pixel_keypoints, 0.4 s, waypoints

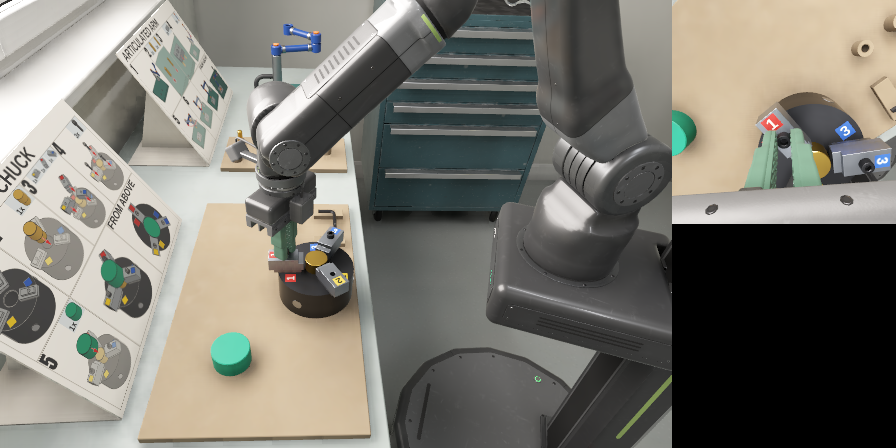R -81 38 723, -3 77 64, 52 -53 67, 12. Base. Camera 602, 4 -77 -64

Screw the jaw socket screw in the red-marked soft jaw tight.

R445440501442536511454532489 B500500500
